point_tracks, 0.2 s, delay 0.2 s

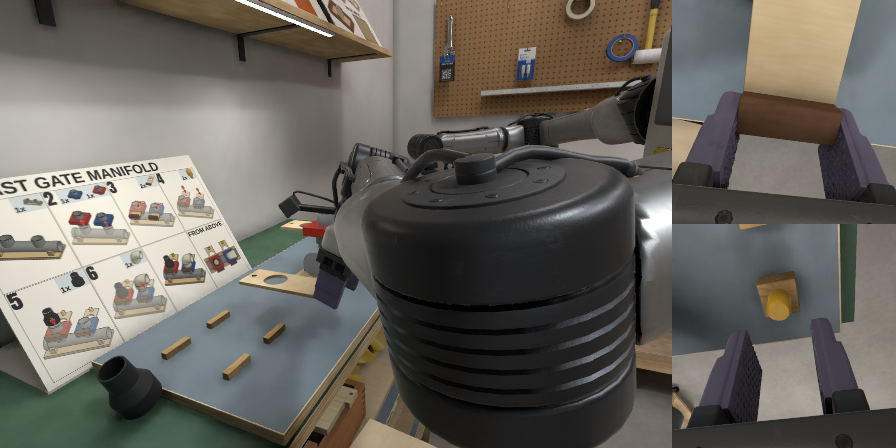R 242 -35 1033, 4 96 26, 43 -25 86, 36. L 2 92 546, -27 88 39, 44 -25 86, 53. Base. Camera 1205, -4 -96 -27
0: (423.4, 166.8, 1.001)
1: (420.1, 212.6, 1.009)
2: (424.8, 208.1, 1.057)
10: (360.9, 212.7, 0.499)
11: (346.6, 276.2, 0.578)
12: (324.9, 296.0, 0.515)
base: (0.000, 0.000, 0.000)

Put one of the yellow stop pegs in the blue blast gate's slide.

0: (423.4, 166.8, 1.001)
1: (420.1, 212.5, 1.009)
2: (424.8, 208.0, 1.057)
10: (428.6, 188.6, 0.524)
11: (405.4, 253.8, 0.598)
12: (393.5, 267.7, 0.543)
